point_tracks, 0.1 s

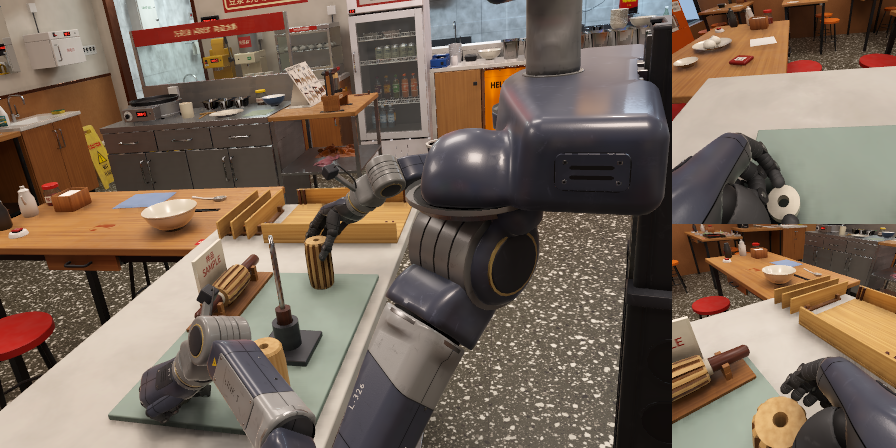R -42 51 1221, -43 89 14, -34 -30 89, 76, tips 15 2 125, 21 92 126, 4 92 125, -12 93 122, -27 95 107. L -258 290 918, 7 62 78, 99 -13 2, 16, tips 18 -22 107, 18 -63 108, 6 -44 66, -10 -40 59, -21 -40 53. Base. Camera 581, -12 -93 -36
0: (339.5, 197.3, 1.205)
1: (322.7, 253.8, 1.178)
2: (309.4, 239.1, 1.264)
3: (0.015, 0.002, 0.125)
4: (0.021, 0.092, 0.126)
5: (0.004, 0.092, 0.125)
6: (-0.012, 0.093, 0.122)
7: (-0.027, 0.095, 0.107)
10: (156.3, 367.5, 0.824)
11: (190.3, 396.3, 0.918)
12: (168.6, 399.4, 0.918)
13: (0.018, -0.022, 0.107)
14: (0.018, -0.063, 0.108)
15: (0.006, -0.044, 0.066)
16: (-0.010, -0.040, 0.059)
17: (-0.021, -0.040, 0.053)
base: (0.000, 0.000, 0.000)

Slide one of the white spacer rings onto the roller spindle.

0: (339.7, 197.1, 1.204)
1: (322.9, 253.6, 1.178)
2: (309.6, 239.0, 1.263)
3: (0.015, 0.002, 0.124)
5: (0.004, 0.093, 0.125)
6: (-0.013, 0.094, 0.122)
7: (-0.028, 0.095, 0.107)
10: (154.7, 357.3, 0.819)
11: (188.1, 387.5, 0.913)
12: (168.2, 390.3, 0.912)
13: (0.017, -0.023, 0.106)
14: (0.019, -0.059, 0.106)
15: (0.006, -0.044, 0.067)
16: (-0.010, -0.042, 0.058)
